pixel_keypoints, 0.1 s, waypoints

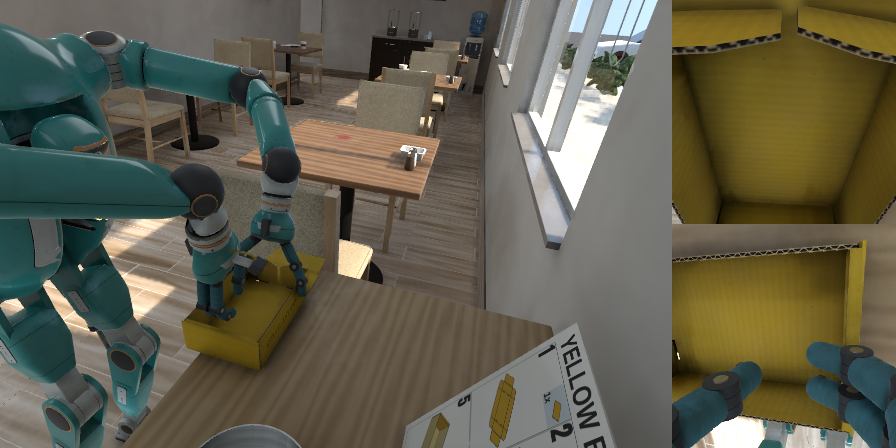R -178 126 673, 1 72 70, -32 66 -68, 26, tips 0 -22 145, 12 22 147, -12 21 147. L -143 115 801, -16 97 18, 95 20 -24, 126, tips 0 80 142, 12 -85 140, -12 -82 141. Base. Camera 553, 6 -87 -48

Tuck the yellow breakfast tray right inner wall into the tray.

R379539499403592502387627497t500500500i500500500m500500500 L436498501461596501396571501t500499501i500500500m500500500 B500500500
